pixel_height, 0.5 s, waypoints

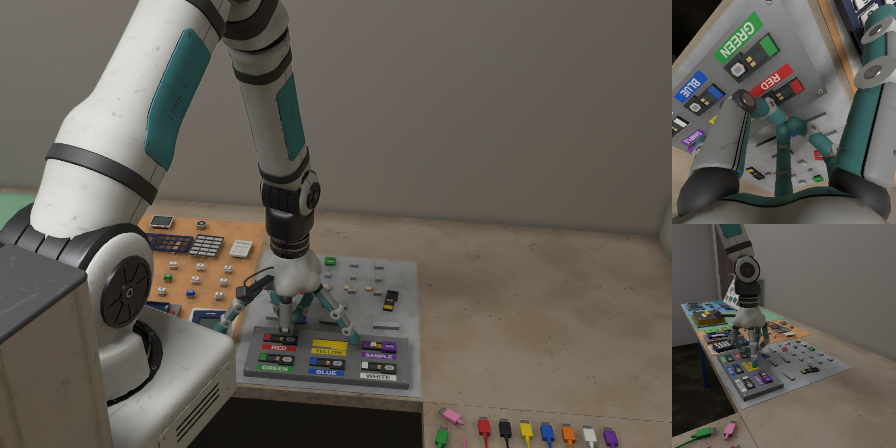R -40 795 963, 1 100 0, 6 0 100, 5, tips 0 -10 133, 106 -34 134, 7 8 133, -7 8 133, -106 -34 135. Base. Camera 822, 2 53 85, 100 -4 0

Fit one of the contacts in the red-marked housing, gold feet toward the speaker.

R274332025499502501495t500502498i500500500m498498499r502499499l500499500 B500500500
